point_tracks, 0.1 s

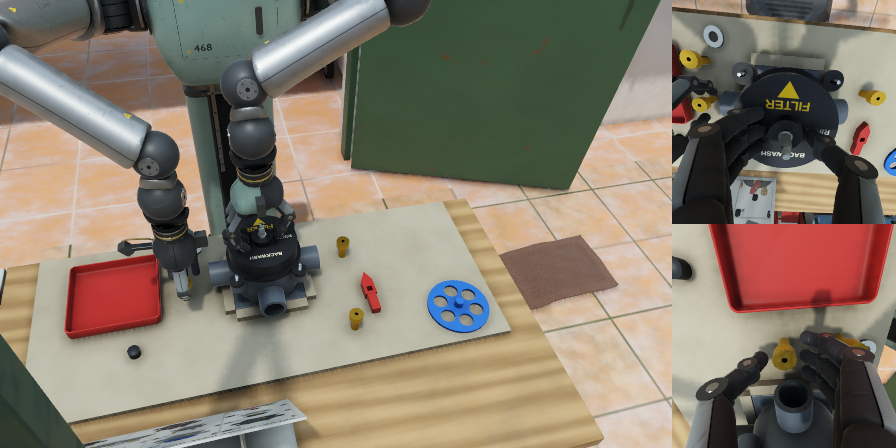R -294 113 1069, -5 67 74, -25 -72 65, 36, tips 0 -28 145, 23 27 147, 0 26 147, -23 27 147. L -141 19 1036, -4 68 73, 97 -16 19, 47, tips 0 33 145, 23 -32 147, 0 -31 147, -23 -32 146. Base. Camera 930, 4 -68 -73
0: (173.1, 240.8, 0.980)
1: (184.6, 292.5, 1.051)
2: (182.6, 269.9, 1.086)
3: (0.000, -0.028, 0.145)
4: (0.023, 0.027, 0.147)
5: (0.000, 0.026, 0.147)
6: (-0.023, 0.027, 0.147)
10: (255.7, 186.4, 0.948)
11: (277.7, 230.0, 1.042)
12: (242.2, 235.7, 1.029)
13: (0.000, 0.033, 0.145)
14: (0.023, -0.032, 0.147)
15: (0.000, -0.031, 0.147)
16: (-0.023, -0.032, 0.146)
base: (0.000, 0.000, 0.000)

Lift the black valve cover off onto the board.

0: (173.1, 240.8, 0.980)
1: (184.6, 291.7, 1.052)
2: (182.7, 270.8, 1.085)
3: (0.000, -0.027, 0.145)
4: (0.023, 0.025, 0.147)
5: (0.000, 0.025, 0.147)
6: (-0.023, 0.026, 0.147)
10: (256.2, 186.8, 0.948)
11: (271.8, 231.3, 1.040)
12: (249.5, 235.0, 1.032)
13: (0.000, 0.025, 0.145)
14: (0.023, -0.025, 0.147)
15: (0.000, -0.024, 0.147)
16: (-0.023, -0.025, 0.146)
